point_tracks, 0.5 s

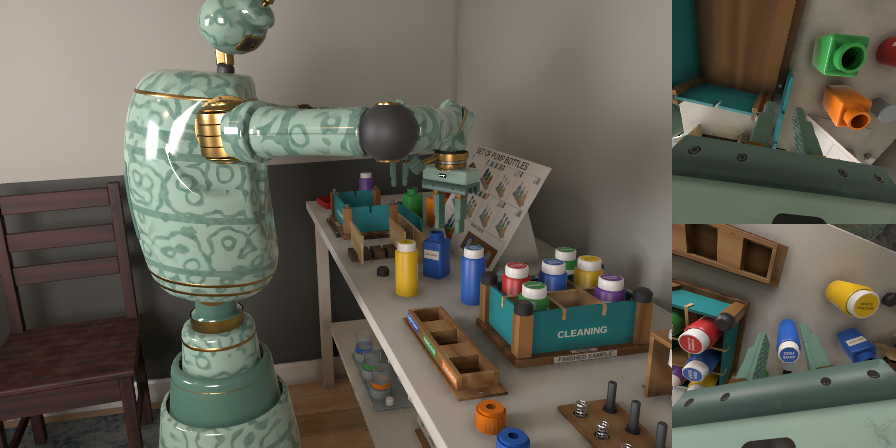R 234 1 1200, 4 96 27, -64 -18 74, 40. L 198 -131 1819, 3 96 27, 98 -9 18, 24. Base. Camera 1325, -4 -96 -27
0: (449.6, 166.2, 1.168)
1: (460.3, 226.5, 1.178)
2: (437.3, 221.1, 1.223)
10: (398.0, 142.8, 1.786)
11: (405.0, 180.7, 1.823)
12: (391.5, 181.7, 1.815)
base: (0.000, 0.000, 0.000)

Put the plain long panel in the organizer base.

0: (449.5, 166.2, 1.169)
1: (460.3, 226.4, 1.178)
2: (437.2, 221.1, 1.223)
10: (402.2, 158.4, 1.781)
11: (409.1, 196.1, 1.817)
12: (395.6, 197.2, 1.809)
